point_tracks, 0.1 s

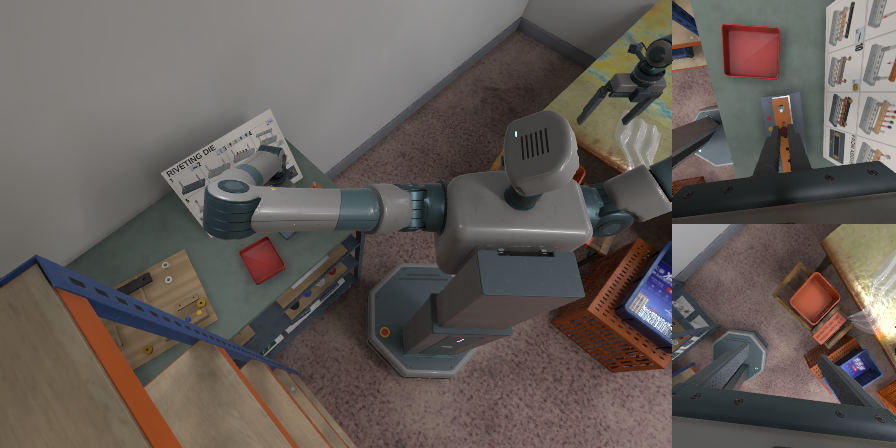R 842 -328 1159, 3 42 91, 100 2 -4, 128. L -177 -74 1252, 2 41 91, -69 -66 31, 14. Base. Camera 1253, -3 -42 -91
0: (629.3, 90.2, 1.050)
1: (578.6, 118.5, 1.162)
2: (626.9, 118.8, 1.156)
10: (277.4, 183.5, 1.143)
11: (279.8, 198.1, 1.258)
12: (286.2, 204.5, 1.247)
base: (0.000, 0.000, 0.000)

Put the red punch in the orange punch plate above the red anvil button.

0: (629.3, 90.1, 1.050)
1: (578.6, 118.4, 1.162)
2: (626.9, 118.8, 1.156)
10: (277.8, 184.1, 1.146)
11: (281.4, 200.0, 1.259)
12: (285.2, 203.7, 1.253)
